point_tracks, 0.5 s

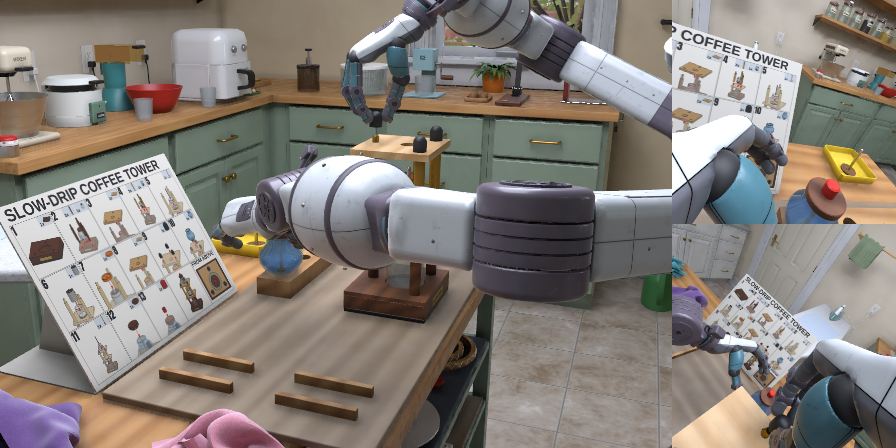R 69 -197 1312, 0 96 30, -100 -1 4, 14, tips 22 38 153, 34 72 155, 9 72 154. L -124 26 1342, 22 41 89, 96 7 -27, 94, tips 21 0 153, 33 -115 154, 9 -115 154. Base. Camera 559, 0 -96 -30
0: (375.7, 40.1, 1.277)
1: (384.3, 110.7, 1.311)
2: (365.0, 110.6, 1.313)
3: (0.022, 0.038, 0.153)
4: (0.034, 0.072, 0.155)
5: (0.009, 0.072, 0.154)
10: (243.7, 209.3, 1.236)
11: (296.0, 240.2, 1.327)
12: (236.3, 235.2, 1.358)
13: (0.021, 0.000, 0.153)
14: (0.033, -0.115, 0.154)
15: (0.009, -0.115, 0.154)
base: (0.000, 0.000, 0.000)

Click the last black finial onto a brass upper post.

0: (375.5, 54.3, 1.281)
1: (380.3, 124.2, 1.315)
2: (368.8, 124.1, 1.316)
3: (0.023, 0.047, 0.151)
4: (0.033, 0.067, 0.153)
5: (0.008, 0.069, 0.152)
10: (244.0, 209.0, 1.236)
11: (296.2, 240.0, 1.327)
12: (236.5, 234.9, 1.358)
13: (0.021, -0.001, 0.153)
15: (0.009, -0.116, 0.154)
